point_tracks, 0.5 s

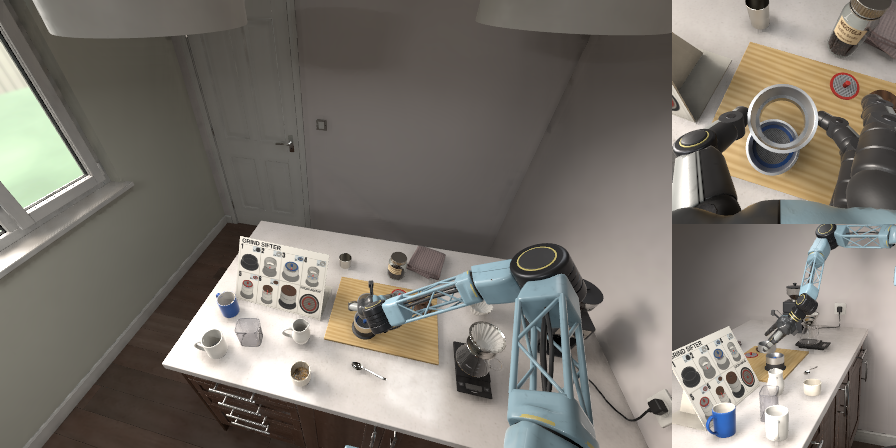R 135 326 1197, 0 13 99, 100 -2 0, 86, tips 0 -57 176, 30 106 171, 0 52 178, -30 95 176. Base. Camera 1149, 0 -77 -64
0: (371.6, 307.6, 1.078)
1: (355.1, 303.2, 1.197)
2: (380.9, 302.6, 1.197)
3: (0.000, -0.057, 0.176)
4: (0.030, 0.106, 0.171)
5: (0.000, 0.052, 0.178)
6: (-0.030, 0.095, 0.176)
base: (0.000, 0.000, 0.000)

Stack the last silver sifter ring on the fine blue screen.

0: (371.6, 311.8, 1.070)
1: (355.8, 307.3, 1.187)
2: (378.0, 306.1, 1.191)
3: (0.000, -0.050, 0.176)
4: (0.030, 0.102, 0.174)
5: (0.000, 0.041, 0.177)
6: (-0.030, 0.094, 0.176)
